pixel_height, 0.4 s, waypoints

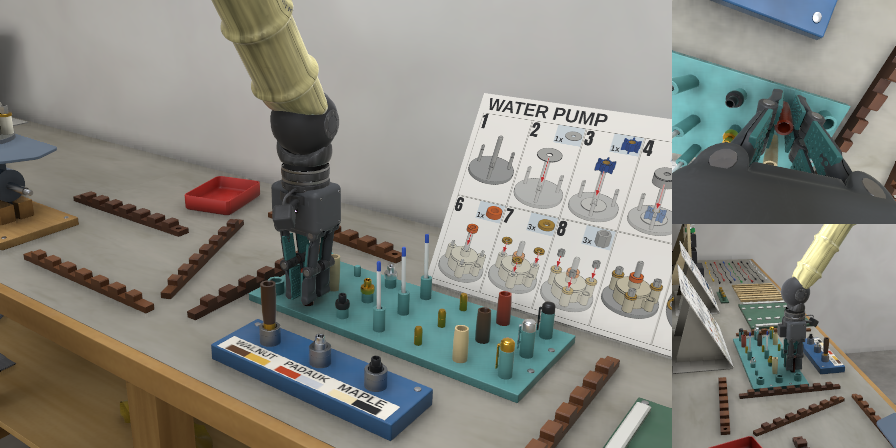R -40 467 961, 0 100 0, -79 0 61, 14. Base. Camera 509, 0 37 93, 100 0 0

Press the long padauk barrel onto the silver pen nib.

R307273058500500500486
